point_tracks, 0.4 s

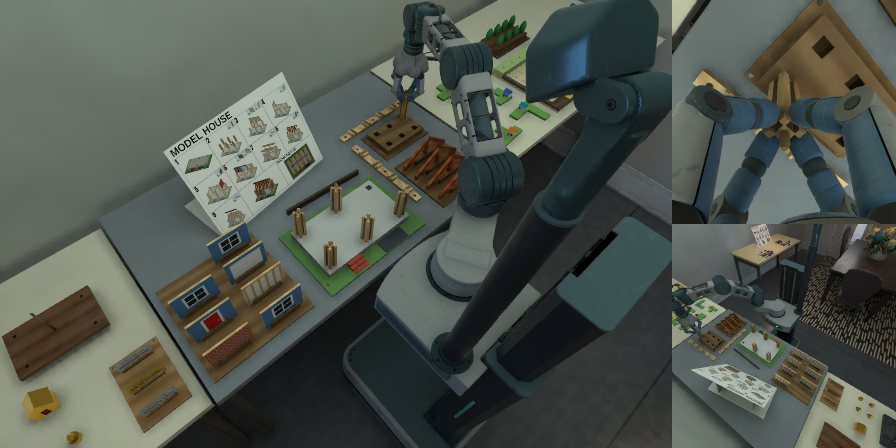R 229 -425 1369, 0 57 82, -76 53 -37, 18, tips 0 -18 156, 18 0 157, 0 18 157, -18 0 157. Base. Camera 1819, 0 -57 -82
0: (410.2, 60.7, 1.270)
1: (408.7, 90.8, 1.375)
2: (400.7, 95.6, 1.362)
3: (0.000, -0.018, 0.156)
4: (0.018, 0.000, 0.157)
5: (0.000, 0.018, 0.157)
6: (-0.018, 0.000, 0.157)
base: (0.000, 0.000, 0.000)

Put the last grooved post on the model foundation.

0: (410.3, 52.4, 1.229)
1: (407.2, 85.0, 1.332)
2: (402.2, 87.9, 1.324)
3: (0.000, -0.010, 0.152)
4: (0.003, 0.000, 0.149)
5: (0.000, 0.004, 0.150)
6: (-0.003, 0.000, 0.149)
